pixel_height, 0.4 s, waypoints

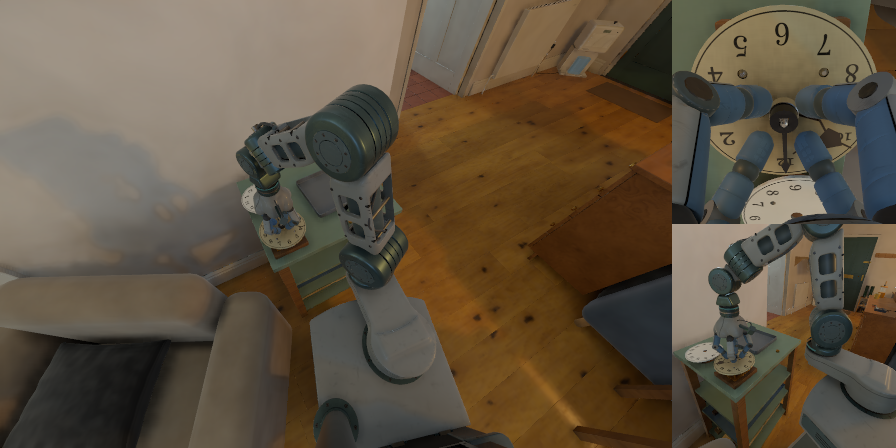R -173 614 416, 0 100 0, -95 0 30, 31, tips 0 -25 157, 25 0 157, 0 25 157, -25 0 157. Base. Camera 712, 0 83 56, 100 0 0

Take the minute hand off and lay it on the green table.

R280223093500498500487t500507500i493500500m500493500r507500500 B500500500
